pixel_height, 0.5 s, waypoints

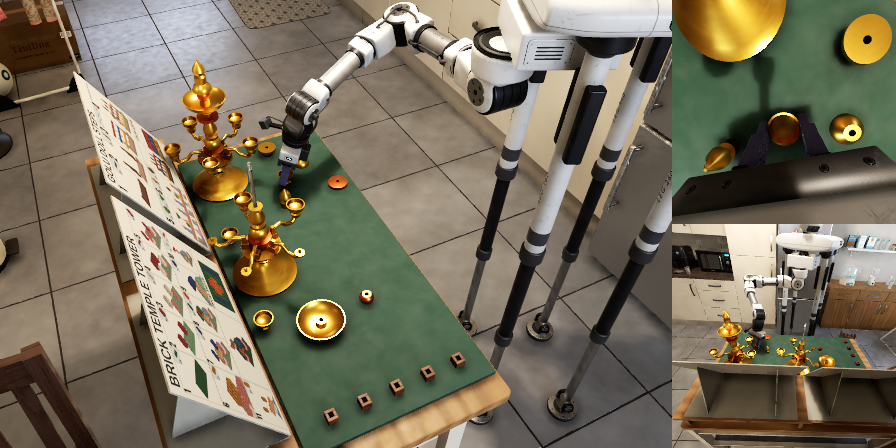R -146 1021 1206, -26 97 4, 16 0 99, 40. Base. Camera 1058, -1 71 71, 100 1 0

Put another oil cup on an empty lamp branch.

R293159116500494500461 B500500500
